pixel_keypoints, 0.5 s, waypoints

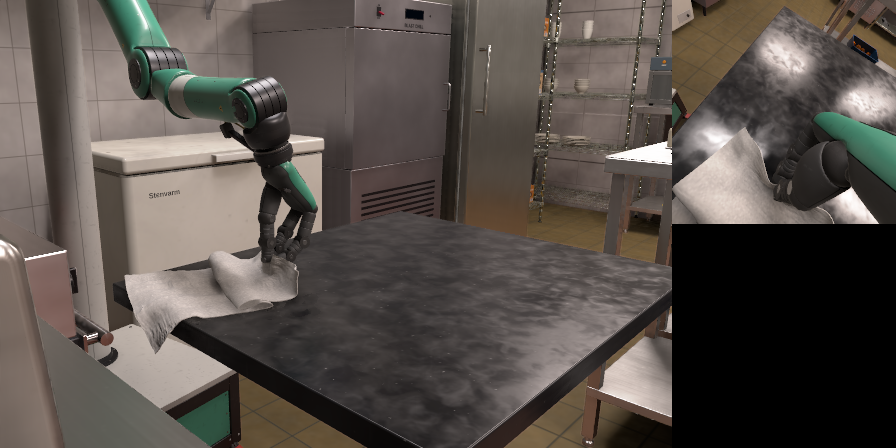R -109 51 1054, -28 96 3, 74 20 64, 0, tips 21 46 154, 30 62 155, 6 61 156. Camera 1116, 0 -97 -25

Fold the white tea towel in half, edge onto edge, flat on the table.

R502445572469524550476531549t501514496i499492498m500497498
